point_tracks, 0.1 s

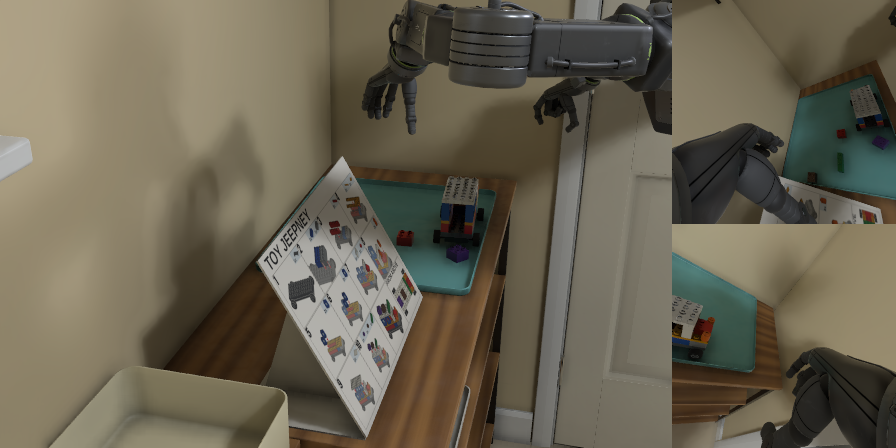R 470 -210 1890, 1 91 41, -65 -31 69, 40, tips 13 3 97, 13 75 98, 5 37 62, -8 34 55, -18 33 50. L 102 -174 1475, 1 91 41, 43 37 -83, 81, tips 13 10 103, 18 -89 104, 3 -90 105, -11 -90 102, -24 -88 86. Base. Camera 1570, -1 -91 -41
0: (558.8, 70.7, 1.841)
1: (565.1, 128.7, 1.870)
2: (542.0, 122.2, 1.911)
3: (0.013, 0.003, 0.097)
4: (0.013, 0.075, 0.098)
5: (0.005, 0.037, 0.062)
6: (-0.008, 0.034, 0.055)
7: (-0.018, 0.033, 0.050)
10: (397.3, 48.4, 1.426)
11: (411.0, 127.7, 1.434)
12: (381.9, 111.6, 1.517)
13: (0.013, 0.010, 0.103)
14: (0.018, -0.089, 0.104)
15: (0.003, -0.090, 0.105)
16: (-0.011, -0.090, 0.102)
17: (-0.024, -0.088, 0.086)
base: (0.000, 0.000, 0.000)

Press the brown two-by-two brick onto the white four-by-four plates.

0: (558.7, 70.6, 1.839)
1: (565.0, 128.6, 1.868)
2: (542.0, 122.2, 1.910)
3: (0.014, 0.003, 0.097)
6: (-0.008, 0.034, 0.056)
10: (397.1, 48.7, 1.425)
11: (410.8, 128.1, 1.433)
12: (381.7, 111.8, 1.516)
base: (-0.007, -0.007, -0.063)
